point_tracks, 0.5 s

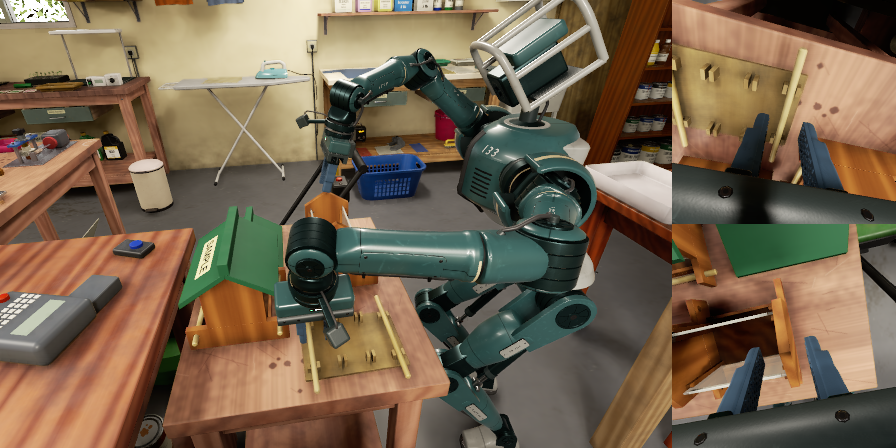R -25 -100 899, -24 86 45, -17 -49 85, 40. L -34 179 606, -2 72 70, -99 10 -13, 30. Base. Camera 560, -2 -86 -50
0: (336.4, 134.4, 0.845)
1: (326.4, 187.1, 0.874)
2: (322.9, 177.3, 0.925)
10: (312.7, 288.7, 0.522)
11: (299.2, 334.0, 0.603)
12: (329.2, 329.7, 0.609)
base: (0.000, 0.000, 0.000)

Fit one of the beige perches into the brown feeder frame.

0: (336.4, 134.3, 0.845)
1: (326.5, 187.0, 0.874)
2: (323.0, 177.3, 0.925)
10: (314.2, 339.3, 0.508)
11: (299.9, 377.8, 0.590)
12: (330.6, 373.0, 0.597)
